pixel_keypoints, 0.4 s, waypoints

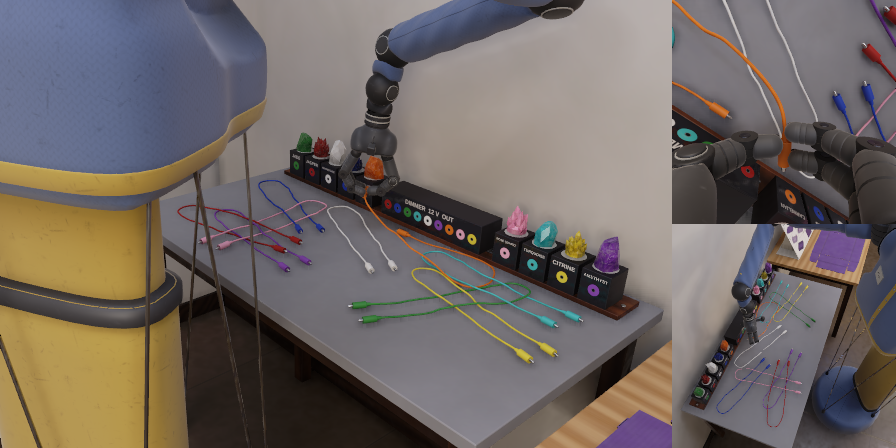R 74 -75 1703, -12 89 43, -97 -20 13, 3, tips 0 -13 158, 15 10 159, -15 15 159. Base. Camera 723, 2 -91 -41

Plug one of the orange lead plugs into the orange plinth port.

R520386536514451540509447543t500520485i500483490m500482491 B500501500
